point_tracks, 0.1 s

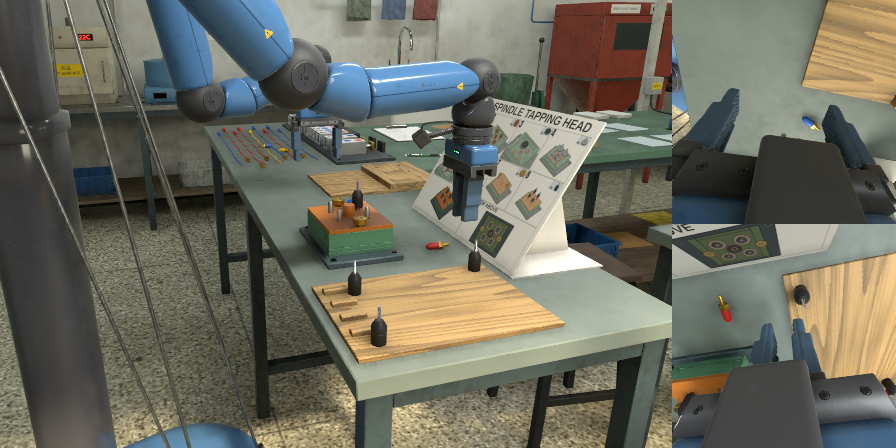R 226 -22 990, -1 94 33, 31 32 -90, 20. L -48 -174 1410, 0 95 32, 94 -11 31, 94. Base. Camera 415, 0 -94 -33
0: (469.9, 142.7, 0.951)
1: (458.3, 207.2, 1.008)
2: (470.1, 214.0, 0.972)
10: (315.3, 104.6, 1.371)
11: (337.4, 151.7, 1.428)
12: (293.9, 154.9, 1.393)
base: (0.000, 0.000, 0.000)

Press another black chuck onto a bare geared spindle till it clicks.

0: (482.1, 149.6, 0.933)
1: (470.0, 214.9, 0.991)
2: (482.4, 222.1, 0.954)
10: (315.2, 104.5, 1.371)
11: (337.3, 151.7, 1.428)
12: (293.9, 154.9, 1.393)
